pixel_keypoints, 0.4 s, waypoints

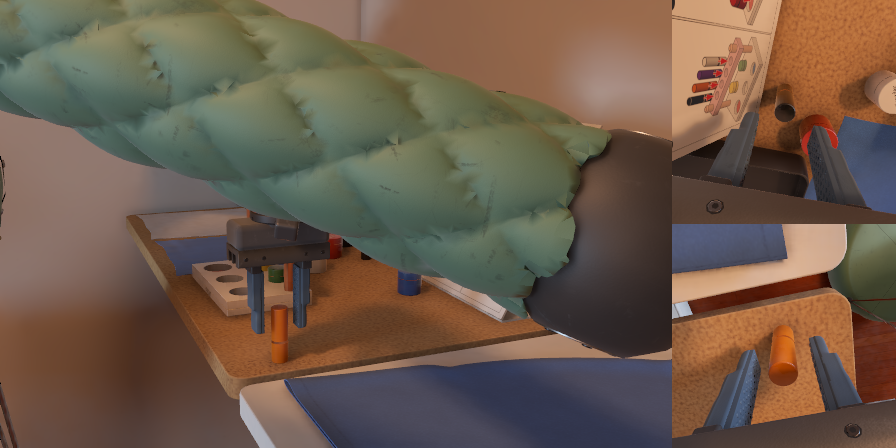R -67 112 878, -1 98 22, -91 8 -40, 41. L 56 -46 1320, 0 98 22, -91 9 -39, 41. Base. Camera 354, 0 -98 -22

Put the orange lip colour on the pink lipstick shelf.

R442492500463635499421644502 L531359501515462500545459501 B500500500
